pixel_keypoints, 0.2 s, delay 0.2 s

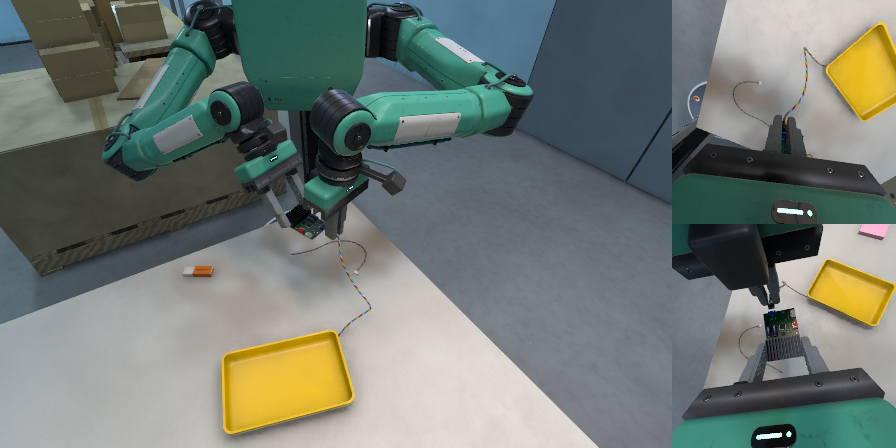R -76 -21 684, 44 85 31, -61 53 -59, 50. L -3 9 652, -5 71 70, -64 52 -57, 7. Camera 617, 0 -74 -67

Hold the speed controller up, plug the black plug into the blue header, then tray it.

R426395500469470496447495504 L498423505490509508498501501
